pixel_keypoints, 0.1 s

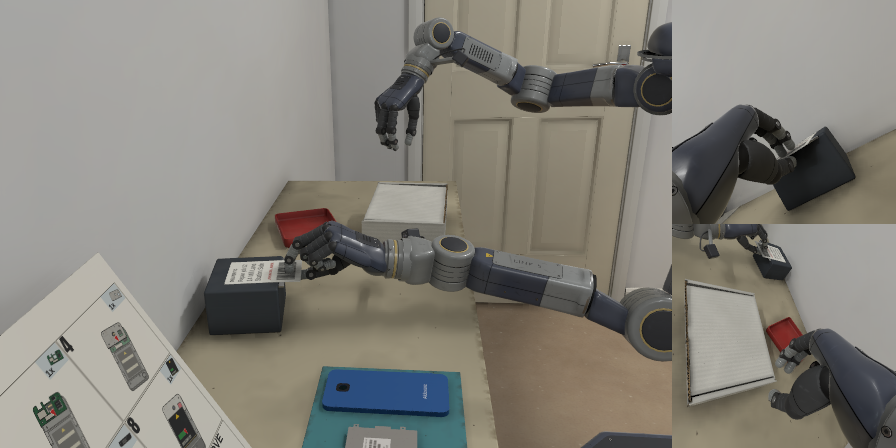R 137 -176 1313, 4 93 37, -78 26 -58, 30, tips 15 24 124, 24 69 125, 6 69 125, -10 40 66, -22 39 59. L -61 69 959, -84 50 19, 54 78 32, 5, tips 15 -37 125, 24 -59 125, 6 -56 126, -10 -40 66, -22 -39 59. Base. Camera 1343, -4 -93 -37

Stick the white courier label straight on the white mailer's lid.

R563291500572372501553379499t500500500i500500500m500500500l500500500 L525507500463572499456558501t500495500i500504500m500500499r500500500l500500500 B500500500
